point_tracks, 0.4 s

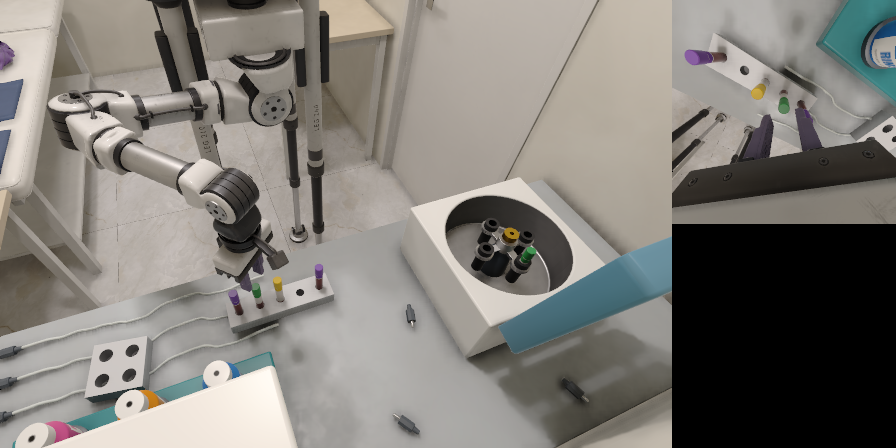R -162 102 727, -3 64 77, -41 69 -59, 32. Base. Camera 775, 3 -64 -77
0: (241.2, 237.7, 0.635)
1: (258.3, 265.5, 0.742)
2: (243.8, 286.2, 0.711)
base: (0.000, 0.000, 0.000)

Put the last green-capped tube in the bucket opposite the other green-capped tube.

0: (244.2, 246.4, 0.652)
1: (260.4, 272.4, 0.759)
2: (246.3, 292.9, 0.729)
